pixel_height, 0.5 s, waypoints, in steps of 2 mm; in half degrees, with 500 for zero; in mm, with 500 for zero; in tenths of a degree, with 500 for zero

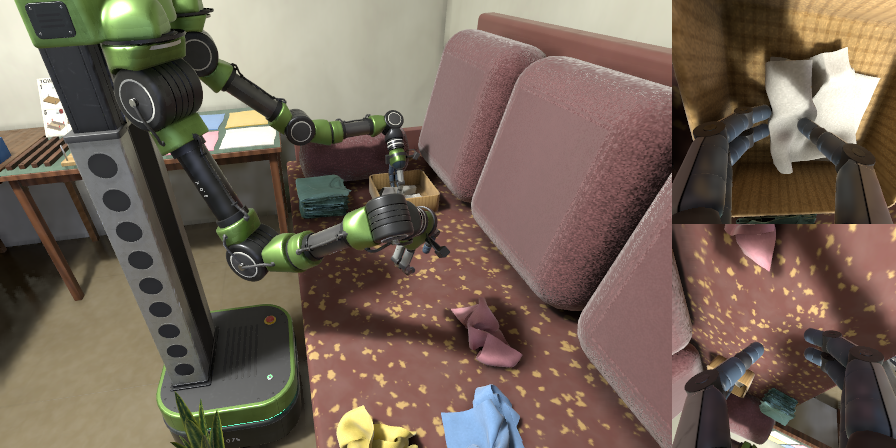R 155 572 723, 12 93 36, -76 31 -56, 44, tips 0 -31 145, 12 30 147, -12 30 147. L 193 716 1323, 4 100 -7, 15 -7 -99, 29, tips 0 23 145, 12 -23 146, -12 -22 147. Base. Camera 1454, -3 55 84, 100 5 0

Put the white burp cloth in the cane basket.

R416256441500500500501t500500500i500500500m500501500 L396175388512500497499t500500500i500500500m500500500 B500500500
